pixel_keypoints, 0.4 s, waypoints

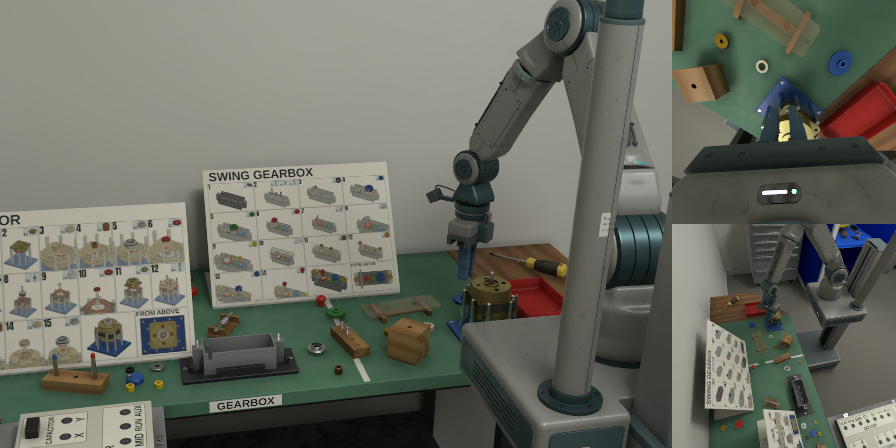R 263 97 1754, -4 94 35, 54 -27 80, 13. Base. Camera 846, 2 -93 -36

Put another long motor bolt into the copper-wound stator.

R564510479554597481569590479 B500500500
